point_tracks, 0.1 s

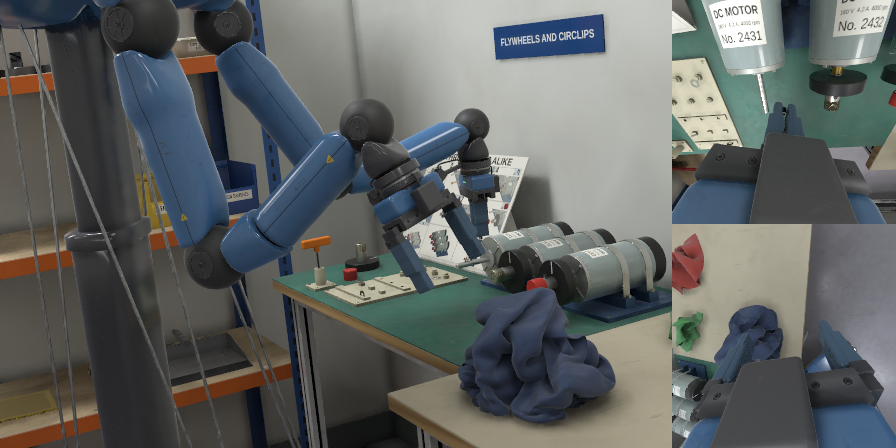R 155 57 1270, 50 86 -1, -73 42 -53, 94. L 309 13 1985, 11 98 19, 17 17 -97, 7. Camera 562, -11 -98 -18
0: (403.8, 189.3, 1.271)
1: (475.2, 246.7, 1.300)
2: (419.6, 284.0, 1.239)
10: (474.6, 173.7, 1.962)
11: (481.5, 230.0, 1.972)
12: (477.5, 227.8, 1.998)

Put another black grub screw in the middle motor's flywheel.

0: (403.6, 189.2, 1.271)
1: (475.0, 246.6, 1.300)
2: (419.5, 283.9, 1.239)
10: (487.1, 170.8, 1.908)
11: (494.3, 228.4, 1.921)
12: (489.6, 227.1, 1.939)
